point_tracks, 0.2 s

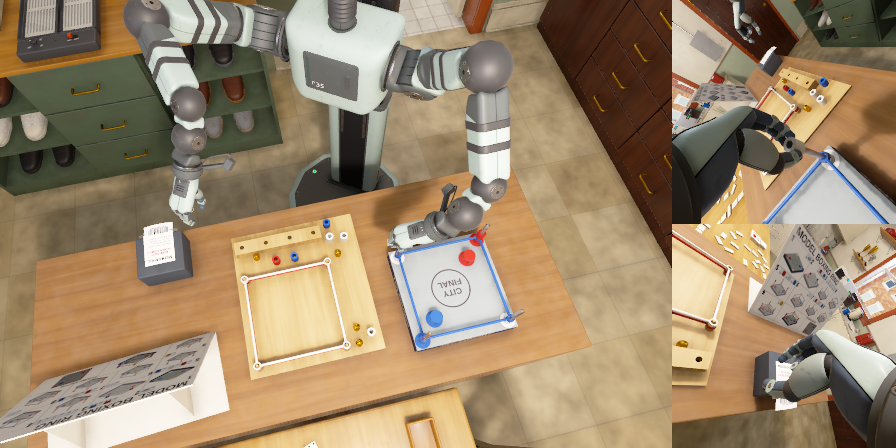R -331 -24 1046, 1 41 91, -38 85 -37, 18, tips 13 18 104, 13 61 105, 5 36 62, -8 34 56. L 160 43 1052, -1 37 93, 99 -9 5, 14, tips 13 -25 104, 19 -52 105, 6 -51 104, -9 -36 47. Base. Camera 1137, -1 -40 -92
0: (178.9, 188.9, 0.936)
1: (199.9, 206.2, 1.053)
2: (192.0, 219.7, 1.039)
3: (0.013, 0.018, 0.104)
4: (0.013, 0.061, 0.105)
5: (0.005, 0.036, 0.062)
6: (-0.008, 0.034, 0.056)
10: (410.7, 222.1, 0.941)
11: (408.9, 240.2, 1.053)
12: (395.1, 241.6, 1.051)
13: (0.013, -0.025, 0.104)
14: (0.019, -0.052, 0.105)
15: (0.006, -0.051, 0.104)
16: (-0.009, -0.036, 0.047)
base: (0.000, 0.000, 0.000)

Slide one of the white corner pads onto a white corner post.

0: (178.7, 188.6, 0.936)
1: (199.8, 206.0, 1.053)
2: (191.8, 219.6, 1.039)
6: (-0.008, 0.034, 0.055)
10: (409.2, 224.7, 0.957)
11: (404.9, 242.6, 1.069)
12: (396.8, 243.4, 1.067)
13: (0.014, -0.035, 0.101)
14: (0.018, -0.045, 0.103)
15: (0.005, -0.048, 0.103)
